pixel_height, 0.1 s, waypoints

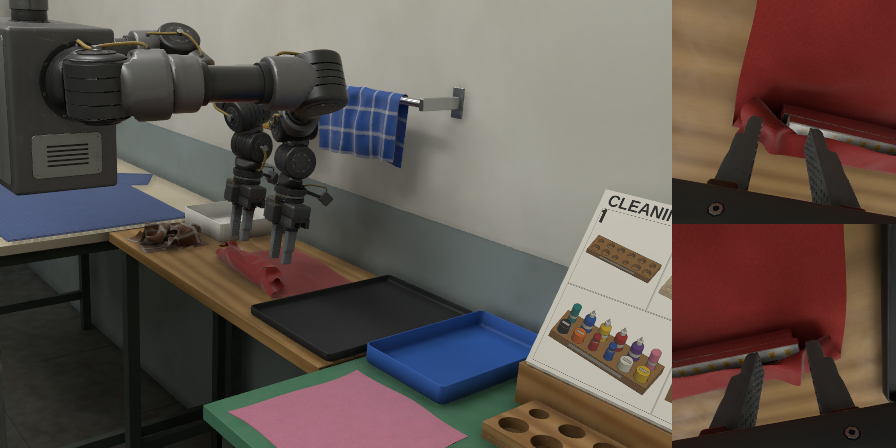R -91 529 1597, -11 99 -8, 58 0 -81, 36. L -196 529 1745, -10 99 -8, 58 -1 -81, 36. Base. Camera 598, 1 27 96, 100 -5 0

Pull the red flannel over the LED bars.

R291244091517500477510 L246221091517500477509 B501500500
